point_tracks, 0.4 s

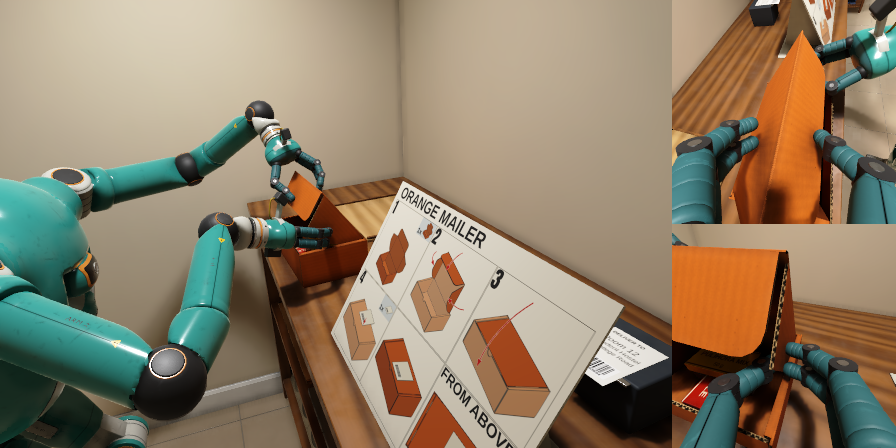R -28 24 951, 79 4 61, 60 17 -78, 0, tips 0 -10 146, 12 9 146, -12 6 144. L -73 -82 1058, 51 82 -27, -84 41 -36, 60, tips 0 41 146, 12 -36 146, -12 -36 147. Base. Camera 1333, -8 -93 -37
0: (272.8, 232.9, 0.877)
1: (319.2, 233.6, 0.958)
2: (324.6, 235.4, 0.943)
3: (0.000, -0.010, 0.146)
4: (0.012, 0.009, 0.146)
5: (-0.012, 0.006, 0.144)
10: (280.3, 149.3, 1.089)
11: (289.8, 194.8, 1.043)
12: (318.8, 182.0, 1.072)
13: (0.000, 0.041, 0.146)
14: (0.012, -0.036, 0.146)
15: (-0.012, -0.036, 0.147)
base: (0.000, 0.000, 0.000)

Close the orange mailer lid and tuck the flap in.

0: (270.4, 233.2, 0.875)
1: (314.4, 233.1, 0.964)
2: (325.2, 236.6, 0.933)
3: (0.000, -0.023, 0.145)
4: (0.012, 0.023, 0.146)
5: (-0.012, 0.021, 0.146)
10: (278.5, 152.4, 1.090)
11: (293.7, 196.3, 1.048)
12: (317.4, 183.2, 1.071)
13: (0.000, 0.034, 0.146)
14: (0.012, -0.031, 0.146)
15: (-0.012, -0.031, 0.147)
